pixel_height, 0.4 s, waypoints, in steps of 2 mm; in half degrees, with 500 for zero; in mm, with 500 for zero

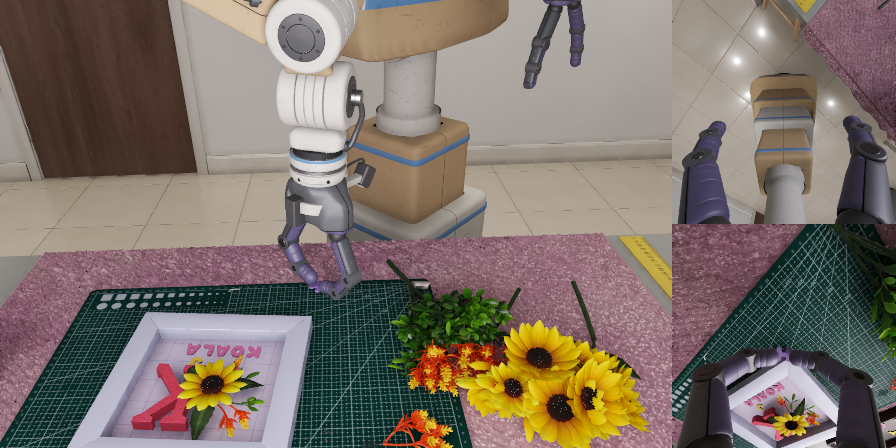R -34 400 536, -5 100 0, 70 3 -72, 10, tips 0 -13 130, 0 13 130. L 323 235 853, 0 100 0, -70 0 -71, 126, tips 0 75 146, 0 -74 147. Camera 1198, -2 50 86, 100 3 0

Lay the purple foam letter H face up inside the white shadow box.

R224316399507446514490t500501499i500498498 L554067482
